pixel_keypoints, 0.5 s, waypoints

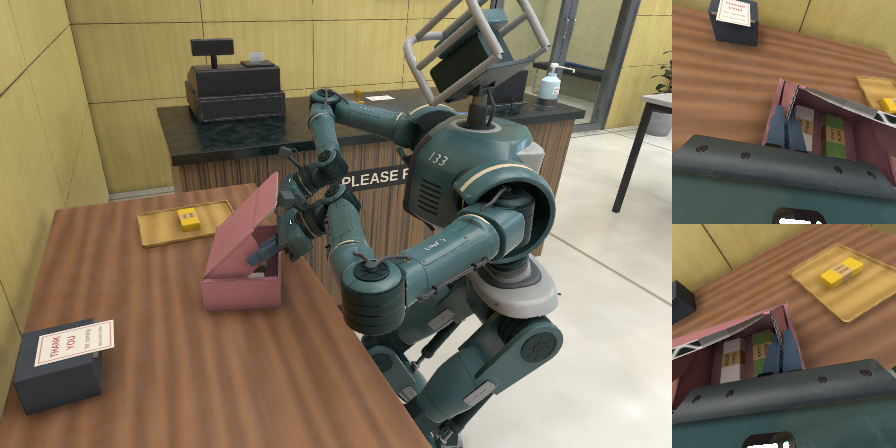R -185 -30 1123, -84 50 19, -4 -42 91, 2. L -165 68 941, -84 51 16, -15 -51 85, 2. Base. Camera 615, 2 -89 -46

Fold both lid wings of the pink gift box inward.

R464442499421487489424475511 L467503500418543504418554498
